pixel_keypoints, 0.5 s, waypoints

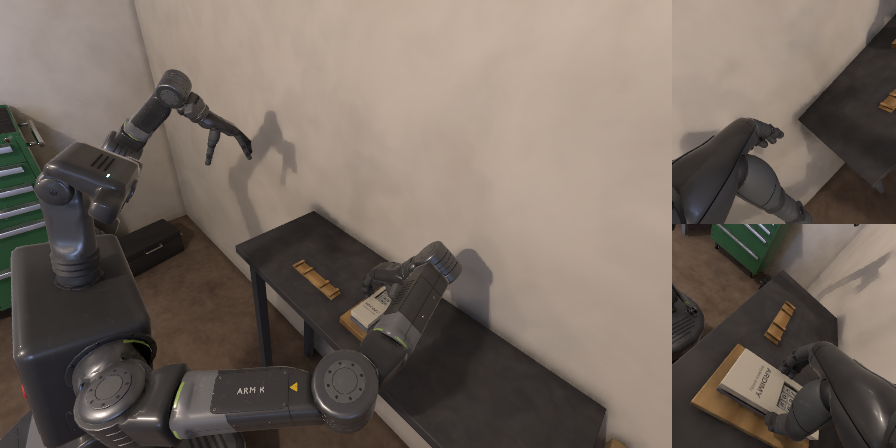R 109 193 814, -7 80 59, -68 -47 56, 50, tips 15 13 124, 23 79 125, 7 79 125, -10 43 56, -22 42 51. L -313 -192 950, -6 81 58, -87 24 -42, 96, tips 15 12 123, 21 -106 124, 4 -106 125, -13 -107 122, -28 -104 102. Base. Camera 1540, 6 -81 -58

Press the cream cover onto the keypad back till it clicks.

R550563502551625509534605497t502531493i499485497m500486497r500500500l501500500 L387340500 B500500500
